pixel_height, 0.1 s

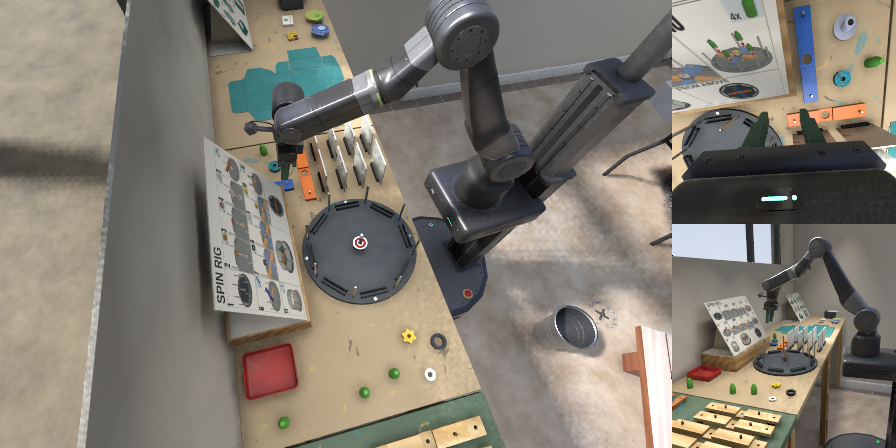R -134 727 570, -17 99 -4, -16 1 99, 44. Base. Camera 917, 2 88 47, 100 -2 0

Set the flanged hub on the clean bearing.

R268158194500502505500 B500500500
